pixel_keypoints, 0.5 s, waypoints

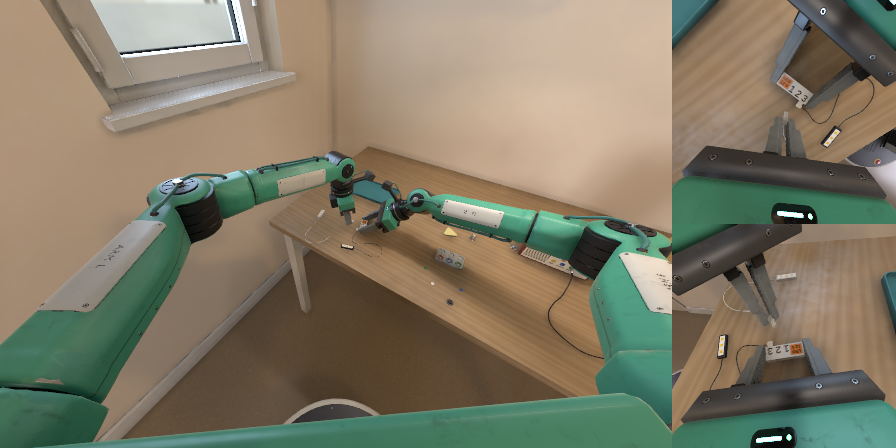R 99 1 778, -73 31 61, 30 -65 69, 54. L 42 -15 765, 17 69 70, 14 69 -71, 7. Camera 561, 0 -72 -69

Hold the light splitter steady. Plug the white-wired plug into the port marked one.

R558483503525510507529492497 L512449530516494525516489515
